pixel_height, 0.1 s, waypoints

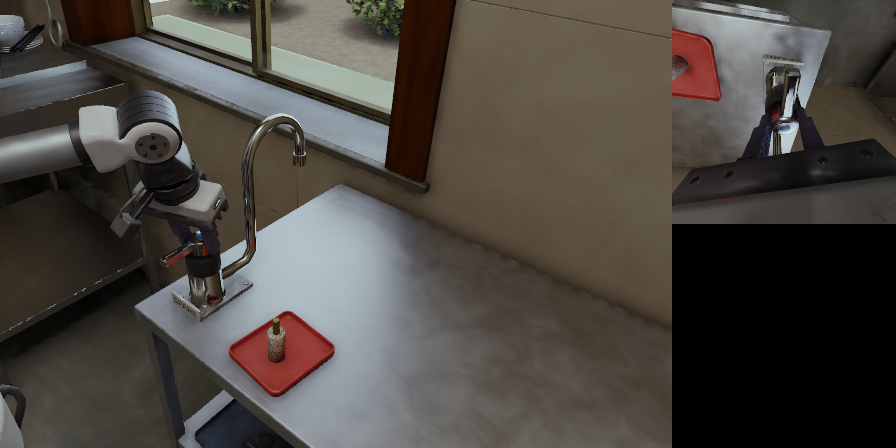R -180 467 608, 10 95 29, -95 0 32, 35. Base. Camera 584, 3 57 82, 100 -5 0

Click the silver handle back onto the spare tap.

R199239120500500501525 B500500500
